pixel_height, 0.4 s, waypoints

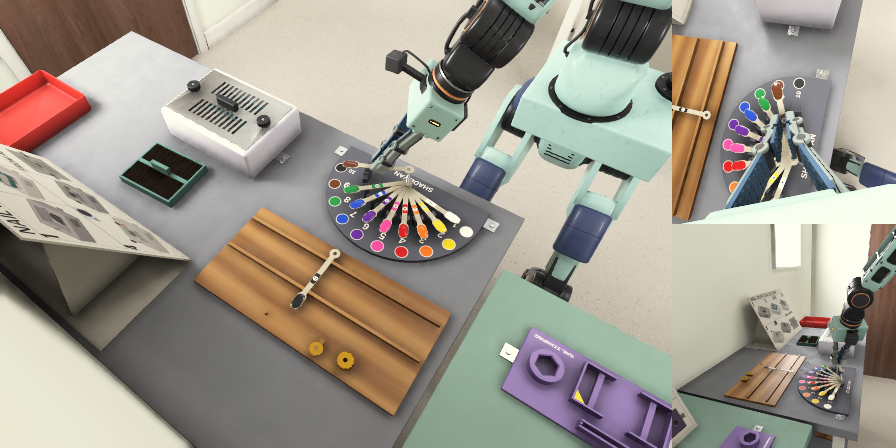R 64 583 539, -46 89 6, 14 0 99, 8. Base. Camera 667, -2 82 57, 100 3 0

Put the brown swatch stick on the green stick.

R382163074500500500492 B500500500
